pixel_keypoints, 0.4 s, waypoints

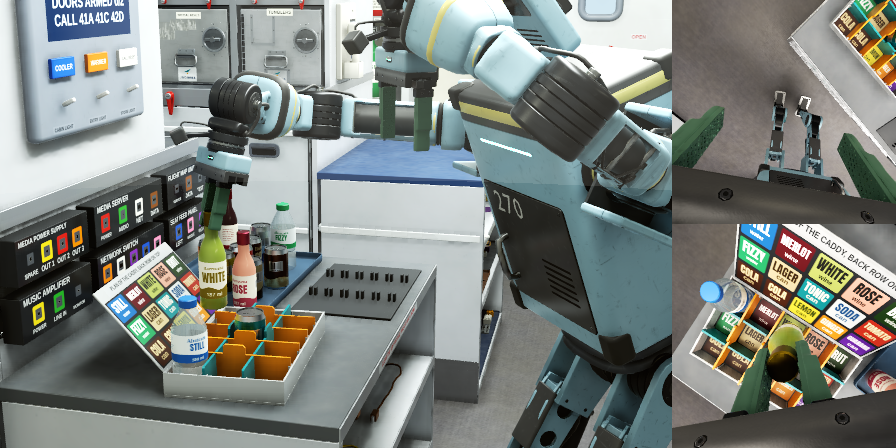R -213 -5 1595, -21 97 10, -57 -21 80, 24. L 96 -124 1319, 0 97 25, -33 -23 92, 110. Base. Camera 639, 0 -97 -25

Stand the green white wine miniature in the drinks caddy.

R389429507381534508370527505 L568238500 B500500500
